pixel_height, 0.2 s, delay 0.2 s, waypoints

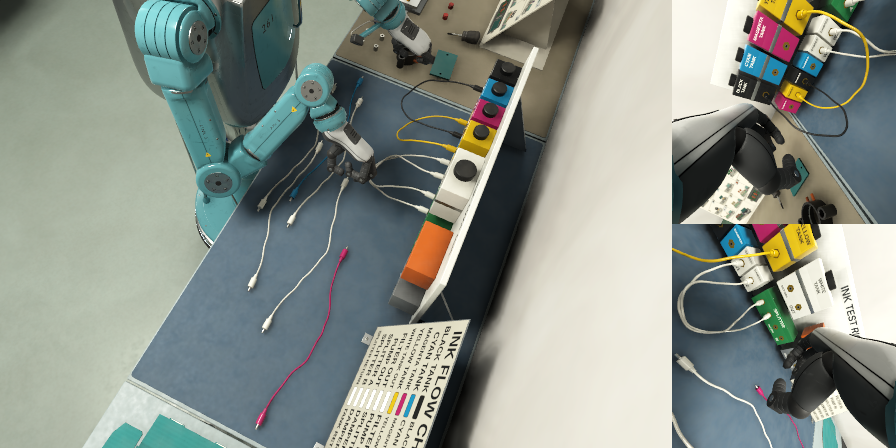R 77 935 554, -14 93 -34, 92 -1 -39, 11, tips 17 29 106, 18 65 108, 6 44 74. L 240 933 902, 18 93 33, -89 1 45, 11, tips 18 -29 107, 17 -66 107, 6 -44 74. Base. Camera 1088, 5 90 43, 100 -6 0

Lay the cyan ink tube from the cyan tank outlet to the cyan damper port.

R344181154500503502501t500500500i500500500m500500500 L411057154501496501501t500500501i500500500m500500500 B500500500
